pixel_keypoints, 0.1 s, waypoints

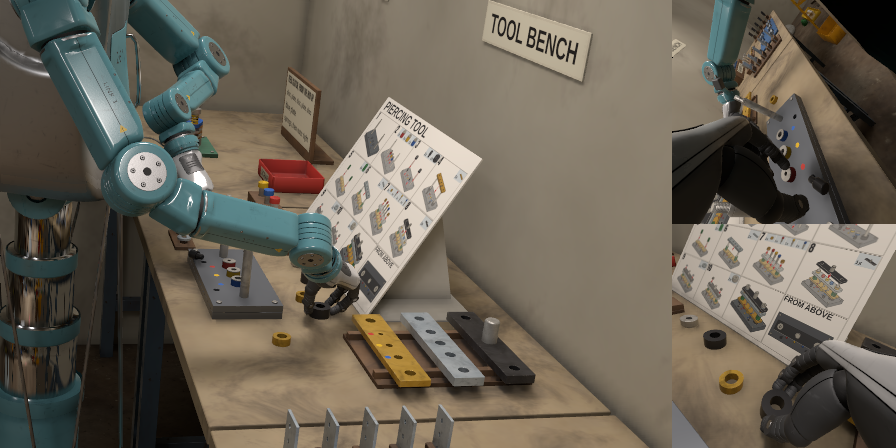R -26 142 1779, -35 68 64, 84 -6 53, 29, tips 15 25 124, 24 69 125, 6 69 125. L -249 8 1887, 8 90 42, -55 -32 77, 21, tips 15 -22 125, 15 -73 126, 6 -44 74. Base. Camera 1520, 12 -94 -31

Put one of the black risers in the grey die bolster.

R509552500475623502492620498t501514497i499494498m501495499 L349414501359500500366509501t500498500i500504500m499500500 B500500500
